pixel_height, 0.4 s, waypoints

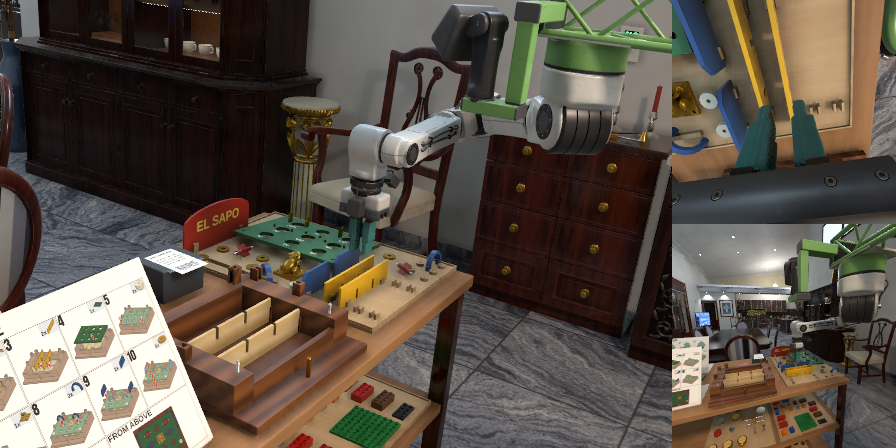R 99 588 1469, 0 100 -1, 84 0 -54, 20. Base. Camera 720, 3 35 94, 100 -8 0

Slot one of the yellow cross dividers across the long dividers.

R365262084500500500504 B500500500
